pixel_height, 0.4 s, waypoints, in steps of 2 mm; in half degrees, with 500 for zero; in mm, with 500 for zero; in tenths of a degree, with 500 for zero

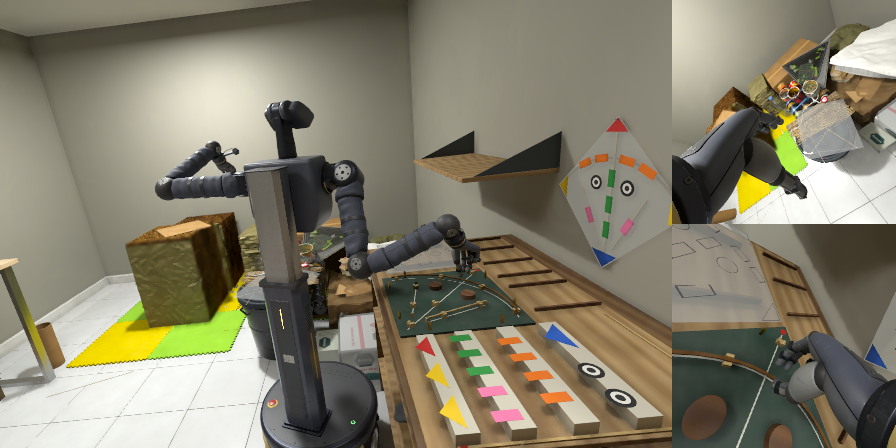R 385 518 1071, 4 100 -3, 72 -1 69, 19, tips 15 30 124, 24 64 126, 7 64 125, -10 40 66, -21 39 59. L -563 217 1730, 0 100 0, -11 0 -99, 96, tips 15 12 123, 21 -106 124, 4 -106 125, -13 -107 122, -28 -104 102. Base. Camera 1427, -3 27 96, 99 11 0

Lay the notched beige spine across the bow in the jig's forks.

R462268457500500500502t500498500i500502500m500500500r500500500l500500500 B500500500
